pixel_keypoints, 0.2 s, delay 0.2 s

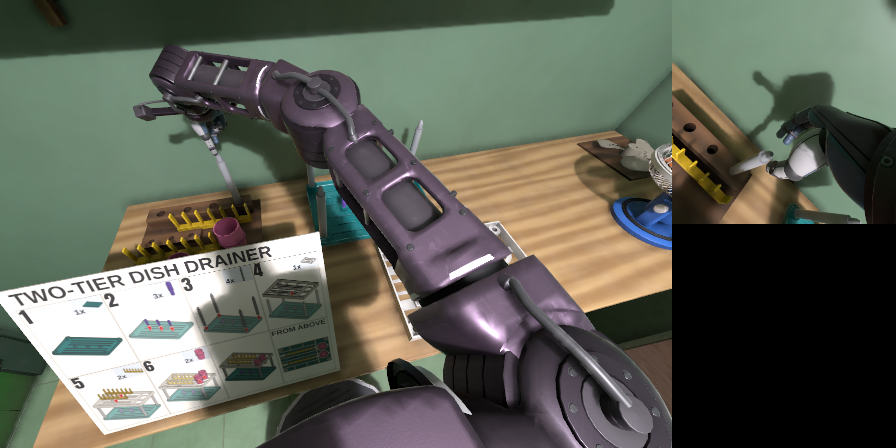R -286 -184 568, 0 62 78, -36 -73 58, 32, tips 12 17 105, 20 62 106, 5 62 106, -8 34 55, -18 33 50. Base. Camera 563, 0 -62 -78

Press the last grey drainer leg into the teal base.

R353305507379392511377376503t500500500i500500500m500500500r500500500l500500500 B500500500
